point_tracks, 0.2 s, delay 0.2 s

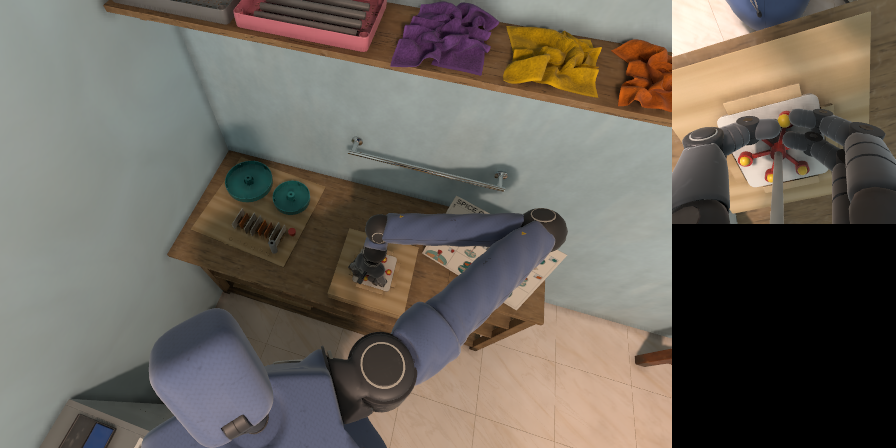R 120 206 1354, -2 46 89, -81 -53 26, 6, tips 0 -16 158, 15 15 160, -15 10 159. Base. Camera 1371, 0 -48 -88
0: (369.1, 265.2, 1.247)
1: (368.6, 278.0, 1.350)
2: (363.1, 274.3, 1.357)
3: (0.000, -0.016, 0.158)
4: (0.015, 0.015, 0.160)
5: (-0.015, 0.010, 0.159)
base: (0.000, 0.000, 0.000)

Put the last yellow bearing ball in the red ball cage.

0: (368.8, 266.3, 1.256)
1: (367.9, 278.7, 1.359)
2: (363.1, 275.4, 1.365)
3: (0.000, -0.015, 0.158)
4: (0.015, 0.012, 0.159)
5: (-0.015, 0.010, 0.160)
